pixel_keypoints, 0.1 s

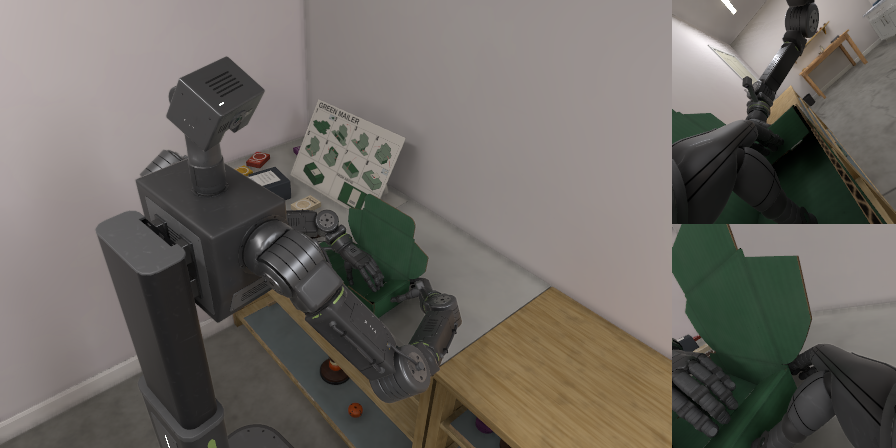R 182 180 1459, -73 13 67, 55 -46 70, 81, tips 13 -9 103, 17 86 105, 3 89 105, -11 90 102, -23 87 86. L 75 171 1491, 28 91 31, -64 -7 77, 81, tips 13 9 103, 18 -89 104, 4 -89 105, -11 -90 102, -23 -87 86. Base. Camera 1053, 0 -81 -59

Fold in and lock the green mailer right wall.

R602593500556612500573581500t501503501i500502499r500500500l500501500 L514534501515587498537596503t500498501i500500499m501499500r500500500l500500499 B500500500
